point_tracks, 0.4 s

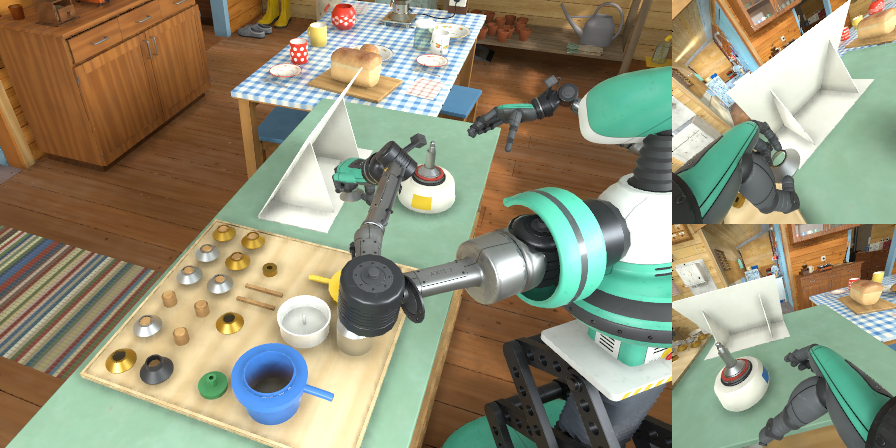R 414 -229 1426, -57 82 2, -68 -48 55, 96, tips 15 -12 123, 21 106 124, 4 106 125, -13 107 122, -28 104 102. L 42 -70 1217, -4 60 80, 73 56 -39, 25, tips 16 -19 107, 17 -74 107, 6 -45 63, -10 -43 56, -22 -42 51. Base. Camera 858, 0 -78 -63
0: (514.4, 101.0, 1.424)
1: (507.4, 146.6, 1.395)
2: (471.1, 129.5, 1.458)
3: (0.015, -0.012, 0.123)
4: (0.021, 0.106, 0.124)
5: (0.004, 0.106, 0.125)
6: (-0.013, 0.107, 0.122)
7: (-0.028, 0.104, 0.102)
10: (357.5, 155.9, 1.122)
11: (360.8, 198.1, 1.208)
12: (346.2, 187.5, 1.226)
13: (0.016, -0.019, 0.107)
14: (0.017, -0.074, 0.107)
15: (0.006, -0.045, 0.063)
16: (-0.010, -0.043, 0.056)
17: (-0.022, -0.042, 0.051)
base: (0.000, 0.000, 0.000)

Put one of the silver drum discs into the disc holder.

0: (514.3, 101.0, 1.424)
1: (507.3, 146.5, 1.395)
2: (471.0, 129.5, 1.458)
10: (390.7, 133.0, 1.160)
11: (389.8, 173.3, 1.251)
12: (382.5, 165.0, 1.266)
13: (0.016, -0.025, 0.106)
14: (0.017, -0.068, 0.105)
17: (-0.021, -0.041, 0.052)
